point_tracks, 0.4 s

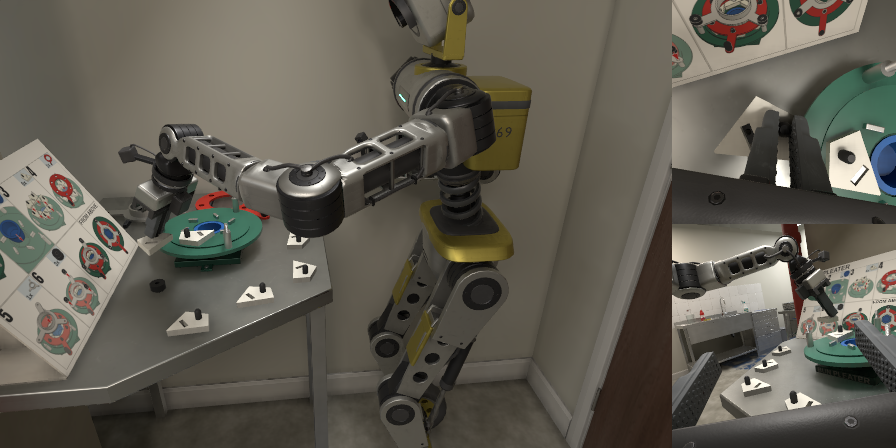R -8 -130 1120, -58 13 -81, -80 -30 52, 110. L -352 9 886, -44 71 55, 39 -40 83, 11. Base. Camera 514, -1 -90 -44
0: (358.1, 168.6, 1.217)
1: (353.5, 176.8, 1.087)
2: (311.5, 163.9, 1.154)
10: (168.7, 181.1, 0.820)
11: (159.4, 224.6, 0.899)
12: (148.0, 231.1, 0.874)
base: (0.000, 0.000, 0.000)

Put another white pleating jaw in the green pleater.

10: (179.0, 161.2, 0.865)
11: (161.2, 208.6, 0.925)
12: (156.7, 212.8, 0.906)
